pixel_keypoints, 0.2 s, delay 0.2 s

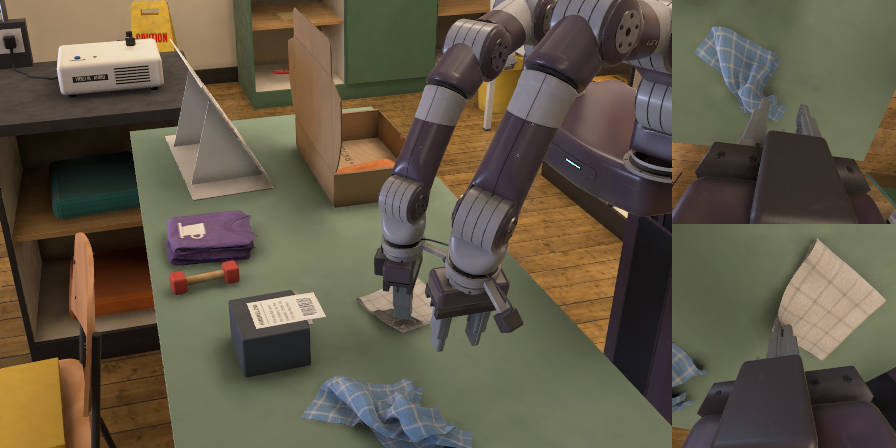R 115 146 1394, 4 83 56, 27 -55 79, 2. L 165 155 1127, -5 72 69, 97 -13 21, 41. Base. Camera 815, -1 -89 -47

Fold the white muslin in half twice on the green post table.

R566538498565628500567618497 L632578500 B500500500
